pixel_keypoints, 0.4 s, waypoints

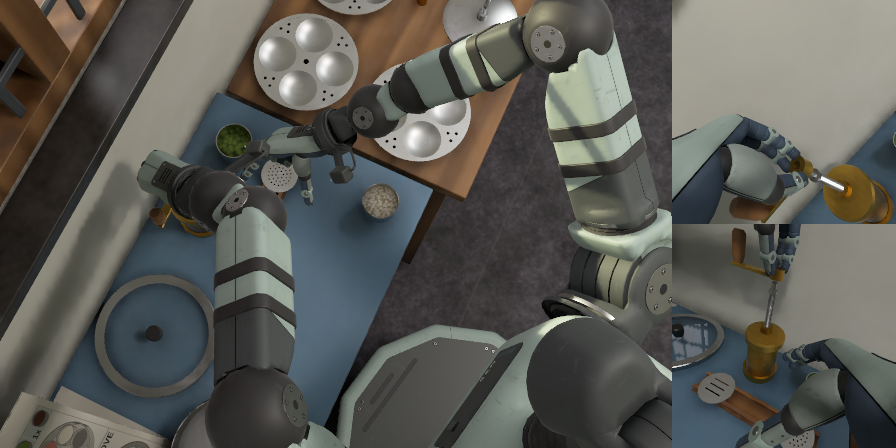R -85 -56 1189, -24 70 67, -91 -40 9, 81, tips 13 -11 103, 20 89 104, 5 90 105, -9 34 55. L -214 -59 1099, -3 14 99, 87 49 -4, 10, tips 13 -26 104, 20 -51 106, 5 -47 105, -8 -36 47. Base. Camera 1272, 1 -23 -97

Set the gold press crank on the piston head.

R458345500473462500411421500t500499500i500500500m500500500r500500500 L325408501348440501335430501t502485495i498512495m500504498r500500500 B500500500
